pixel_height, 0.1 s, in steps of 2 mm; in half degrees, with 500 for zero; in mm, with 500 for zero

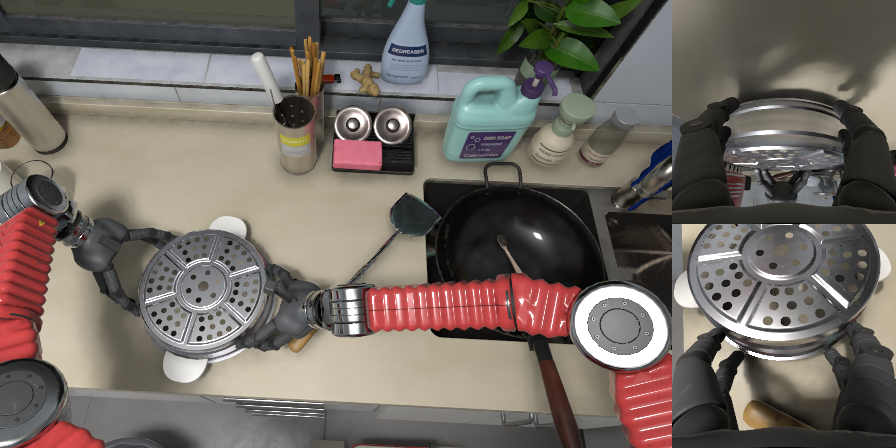R -118 821 237, -66 72 21, 30 1 95, 126, tips 16 -73 146, 18 76 146, -18 60 149, -18 -60 149. L -340 818 304, 47 87 -14, 30 0 96, 106, tips 18 63 149, 18 -59 149, -18 -73 145, -18 76 144. Camera 1661, 2 89 45, 100 -2 0

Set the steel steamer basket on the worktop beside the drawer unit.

R259309416500500501492t503509503i500488504m500501501r500499501 L154275417500501500501t500500500i500500501m500514505r500484505
